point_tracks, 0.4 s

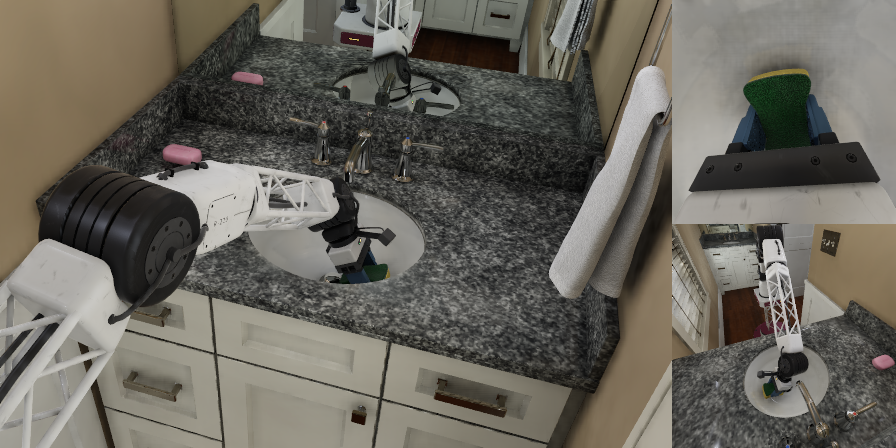R 63 110 1381, 43 79 44, -28 58 -77, 48. Camera 1730, 5 -79 -62
0: (340.3, 230.3, 1.328)
1: (368.3, 264.4, 1.407)
2: (360.5, 284.8, 1.355)

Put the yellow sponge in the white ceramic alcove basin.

0: (340.5, 230.8, 1.329)
1: (368.3, 265.2, 1.406)
2: (360.8, 284.7, 1.356)
